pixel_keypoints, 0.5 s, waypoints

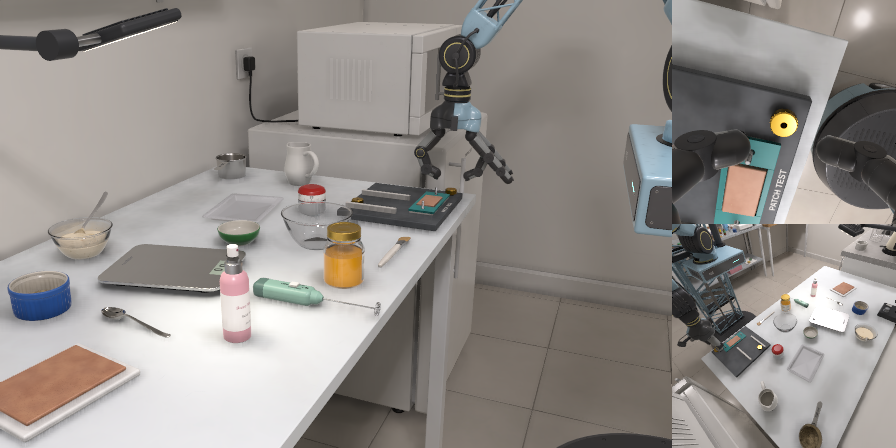R 269 -110 1562, 0 94 34, 98 8 -20, 50, tips 0 -38 160, 30 124 157, 0 35 162, -30 125 157. Camera 492, 0 -94 -34

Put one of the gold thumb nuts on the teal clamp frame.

R616377508601451509626454507t500504497i500500500m500493498r500499501
